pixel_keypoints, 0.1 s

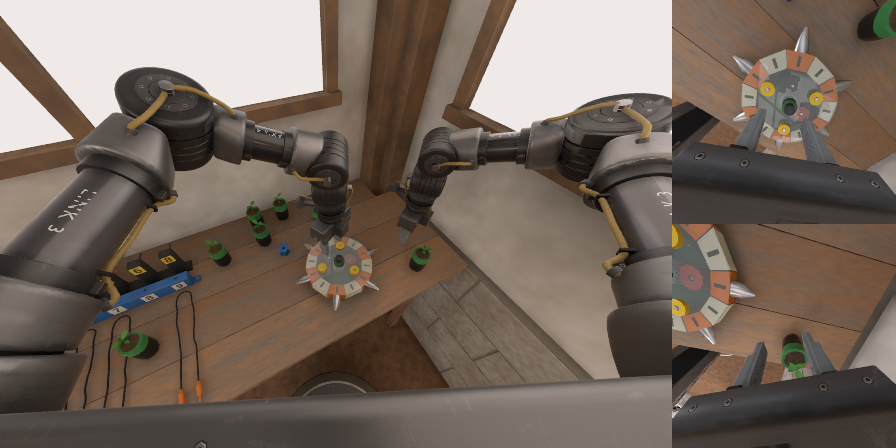R 219 28 696, 0 64 77, 60 -62 51, 50. L -12 56 637, 1 64 77, 60 -62 51, 50. Base. Head -3 50. Camera 1524, 0 -64 -77

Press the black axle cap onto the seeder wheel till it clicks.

R579472500564523500574502500 L468483475480513480464539475 E500500
